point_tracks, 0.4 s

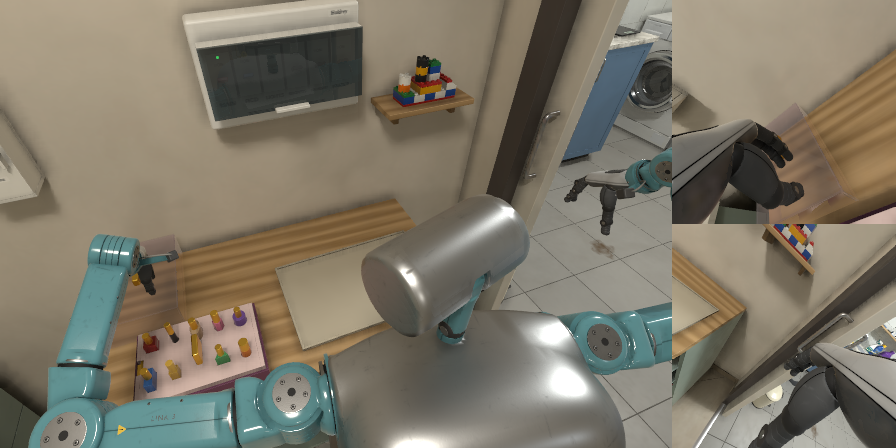R 574 -26 862, 3 75 66, -19 -65 74, 96, tips 15 -12 123, 21 106 124, 4 106 125. L -430 135 869, 1 75 66, 52 56 -64, 32, tips 15 -23 125, 23 -70 126, 6 -70 125. Base. Camera 826, -3 -75 -66
0: (610.0, 167.4, 0.782)
1: (604.5, 228.5, 0.819)
2: (569.8, 196.6, 0.904)
3: (0.015, -0.012, 0.123)
4: (0.021, 0.106, 0.124)
5: (0.004, 0.106, 0.125)
10: (129.0, 244.6, 0.789)
11: (150.7, 289.3, 0.852)
12: (146.2, 274.3, 0.886)
13: (0.015, -0.023, 0.125)
14: (0.023, -0.070, 0.126)
15: (0.006, -0.070, 0.125)
base: (0.000, 0.000, 0.000)

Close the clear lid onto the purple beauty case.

0: (610.0, 167.5, 0.782)
1: (604.5, 228.6, 0.819)
2: (569.8, 196.7, 0.904)
10: (122.9, 238.2, 0.805)
11: (148.2, 281.1, 0.870)
12: (137.1, 270.0, 0.897)
13: (0.015, -0.023, 0.124)
